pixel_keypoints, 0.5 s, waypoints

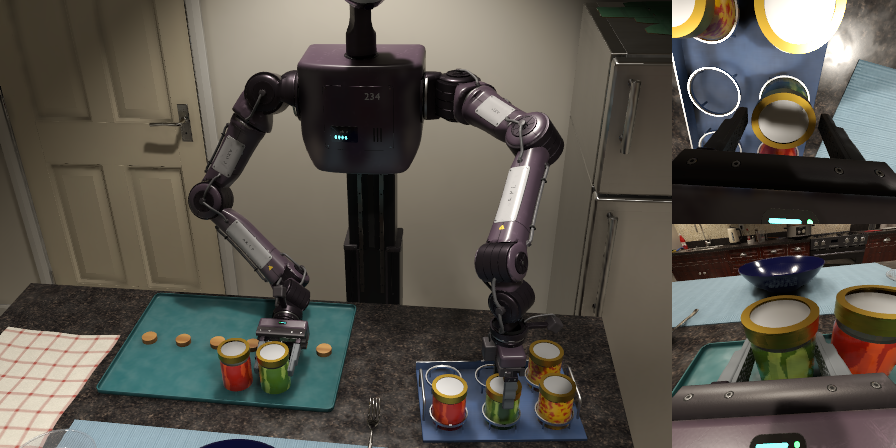R -133 310 1586, -15 66 -73, -99 -4 16, 63. L 328 318 1443, 4 87 50, -1 50 -87, 82. Base. Camera 1101, -4 -87 -49

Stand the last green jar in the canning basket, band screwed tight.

R453634503458698504427696501 L663635493669734493648684493 B500500500
